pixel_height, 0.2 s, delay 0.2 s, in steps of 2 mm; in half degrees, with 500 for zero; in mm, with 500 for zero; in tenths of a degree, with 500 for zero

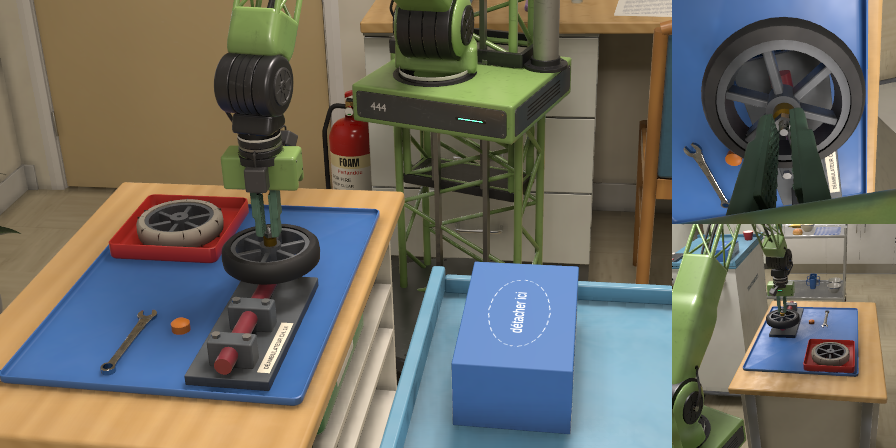R -147 752 1507, 0 100 0, 98 0 -19, 12. Base. Camera 1600, -3 44 90, 100 6 0

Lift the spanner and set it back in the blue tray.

R269235424500499500510
